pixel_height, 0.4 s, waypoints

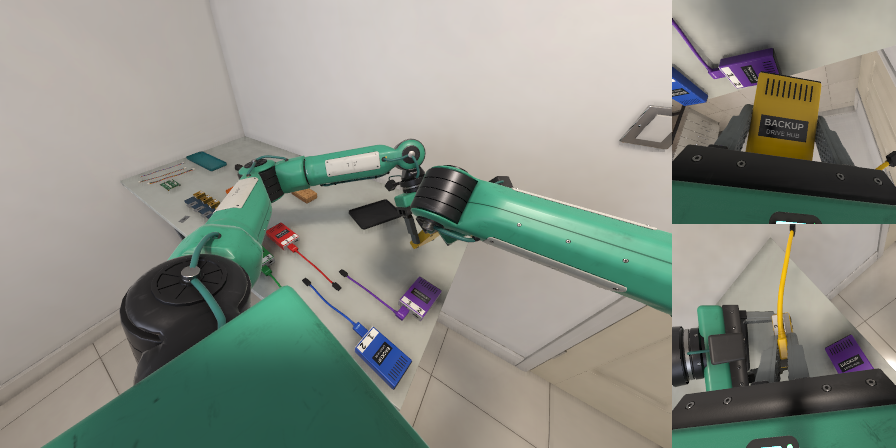R 240 337 385, 42 72 56, 43 39 -82, 9. L 242 409 425, 33 83 -46, 90 -13 41, 70. Camera 576, 0 66 75, 100 0 0

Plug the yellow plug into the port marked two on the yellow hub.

R443220249500500500491 L427232168500500500490
